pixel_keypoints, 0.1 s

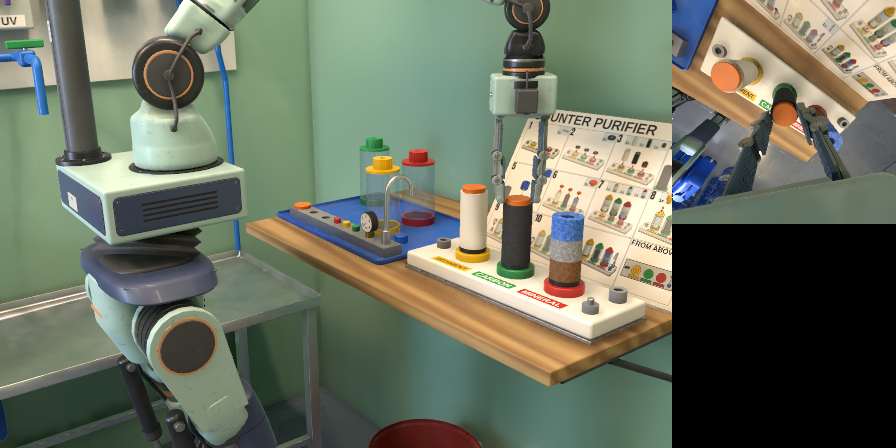R 295 -57 1174, 3 96 29, 100 0 -10, 43. Base. Camera 479, -3 -96 -29

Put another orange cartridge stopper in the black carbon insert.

R683335500658446500702446499 B500500500
